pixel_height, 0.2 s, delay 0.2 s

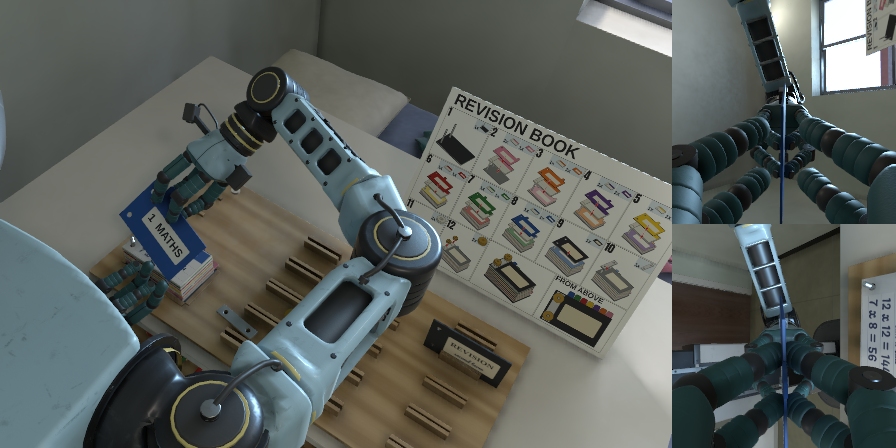R -175 688 588, -67 63 -39, 35 74 58, 0, tips 19 -6 130, 19 6 131, -19 6 130, -19 -5 130. L -202 761 511, 68 -62 39, 35 74 58, 17, tips 19 17 131, 19 -17 131, -19 -17 131, -19 17 131. Base. Camera 897, 7 77 64, 100 -9 0

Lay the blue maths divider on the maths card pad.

R168205209t500522486i500465474m500468477r500531477 L158265154500500499499t500500500i500500500m500500500r500501500 B500500500
